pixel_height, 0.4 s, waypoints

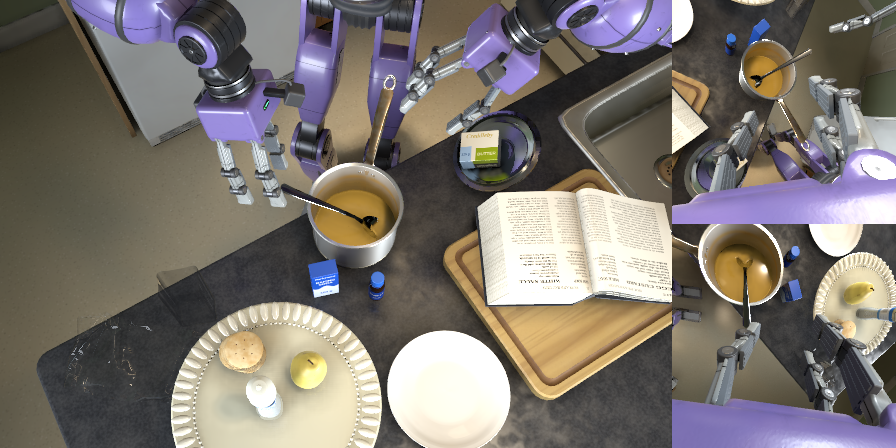R -114 895 489, 21 93 -30, -30 -23 -93, 64. L 134 853 581, -57 81 -12, -79 -51 35, 73. Camera 1154, -1 91 42, 100 2 0

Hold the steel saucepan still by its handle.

R289179225521495534486 L416113231542496507488
